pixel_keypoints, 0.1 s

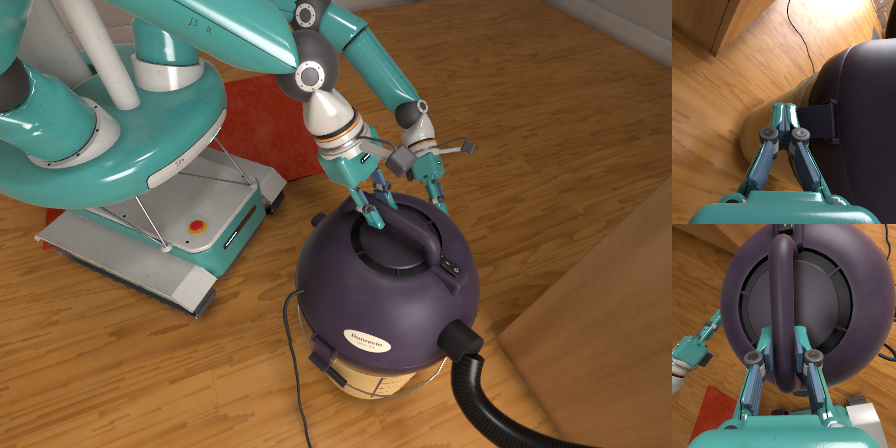R 67 -19 524, 43 65 63, -64 71 -30, 20. L 229 -19 751, 27 96 -3, -52 12 -85, 0. Camera 938, 1 -61 -79

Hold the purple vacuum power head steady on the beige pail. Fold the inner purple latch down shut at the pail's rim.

R511386499547473494539485505 L584416503598495499601494506
